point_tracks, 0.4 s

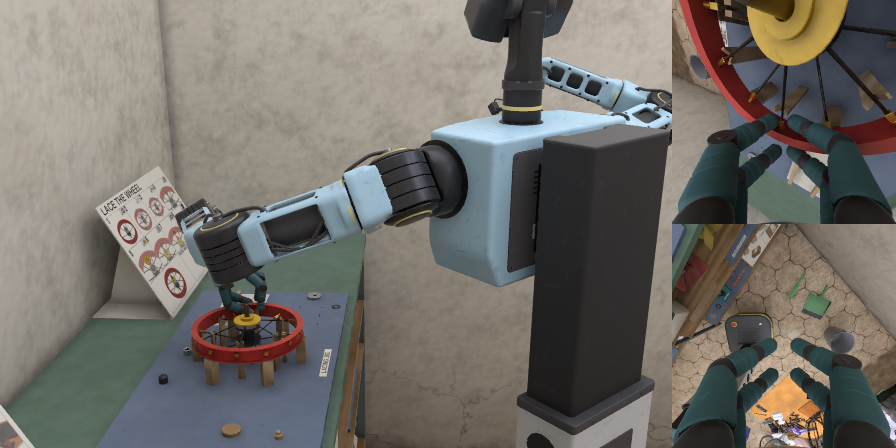R 409 -138 1589, 2 96 30, 80 -19 56, 13, tips 19 -14 131, 19 15 131, -19 15 131, -19 -14 131. L -172 164 1473, 43 77 47, -89 45 7, 9, tips 19 11 131, 19 -14 131, -19 -10 130, -19 11 130. Base. Camera 683, -2 -95 -30
0: (520.6, 107.3, 1.554)
1: (512.7, 162.2, 1.580)
2: (522.4, 160.1, 1.598)
3: (0.019, -0.014, 0.131)
4: (0.019, 0.015, 0.131)
5: (-0.019, 0.015, 0.131)
6: (-0.019, -0.014, 0.131)
10: (223.0, 258.7, 1.417)
11: (245.8, 305.1, 1.475)
12: (258.0, 299.1, 1.472)
13: (0.019, 0.011, 0.131)
14: (0.019, -0.014, 0.131)
15: (-0.019, -0.010, 0.130)
16: (-0.019, 0.011, 0.130)
base: (0.000, 0.000, 0.000)

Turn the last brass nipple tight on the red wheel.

0: (520.8, 107.3, 1.553)
1: (512.9, 162.2, 1.580)
2: (522.6, 160.1, 1.598)
4: (0.019, 0.014, 0.131)
5: (-0.019, 0.014, 0.130)
10: (270.8, 256.0, 1.406)
11: (251.9, 299.1, 1.471)
12: (265.2, 304.3, 1.468)
13: (0.019, 0.014, 0.131)
14: (0.019, -0.013, 0.131)
15: (-0.019, -0.013, 0.131)
16: (-0.019, 0.014, 0.131)
